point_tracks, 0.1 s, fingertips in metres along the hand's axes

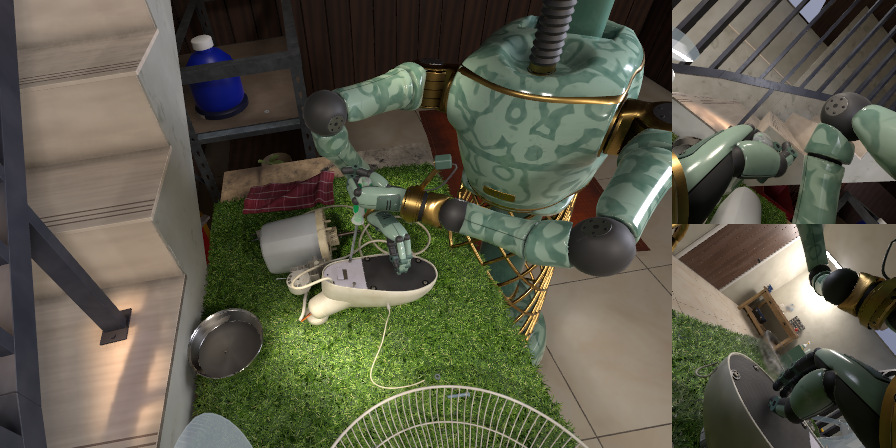R 127 85 805, 15 96 25, 36 18 -92, 7, tips 12 30 103, 18 50 105, 4 50 105. L 24 -94 722, -52 -61 60, 86 -37 36, 0, tips 30 -57 88, 15 -31 53, 5 -31 50. Camera 740, -10 -70 -71
0: (391.9, 207.2, 0.775)
1: (395.3, 263.5, 0.817)
2: (402.0, 267.2, 0.793)
3 thumb: (0.012, 0.030, 0.103)
4 index: (0.018, 0.050, 0.105)
5 middle: (0.004, 0.050, 0.105)
10: (388.3, 209.9, 0.650)
11: (353.0, 168.8, 0.726)
12: (343.6, 172.4, 0.719)
13 thumb: (0.030, -0.057, 0.088)
14 index: (0.015, -0.031, 0.053)
15 middle: (0.005, -0.031, 0.050)

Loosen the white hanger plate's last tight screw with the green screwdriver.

0: (391.4, 209.7, 0.779)
1: (392.1, 264.0, 0.831)
2: (404.2, 270.9, 0.787)
3 thumb: (0.013, 0.009, 0.106)
4 index: (0.018, 0.049, 0.105)
10: (394.3, 207.3, 0.664)
11: (345.3, 171.5, 0.725)
12: (337.6, 176.7, 0.716)
13 thumb: (0.028, -0.061, 0.085)
14 index: (0.016, -0.034, 0.049)
15 middle: (0.005, -0.034, 0.047)
